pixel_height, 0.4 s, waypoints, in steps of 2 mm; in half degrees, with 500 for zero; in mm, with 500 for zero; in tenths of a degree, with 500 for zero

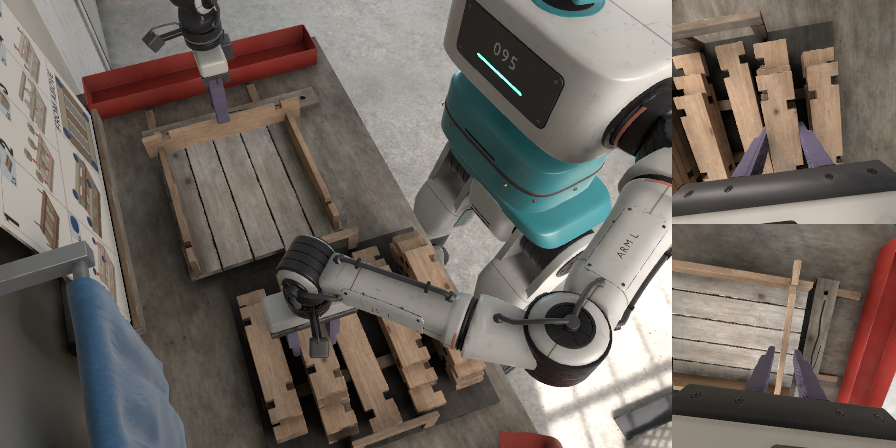R -226 778 775, -1 100 -1, -36 0 93, 34. L -32 849 320, 0 100 0, -95 0 -32, 50. Base. Camera 1709, 1 84 54, 100 -1 0

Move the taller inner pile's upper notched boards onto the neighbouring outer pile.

R219108465501501500500 L280343442500499500490 B500500500
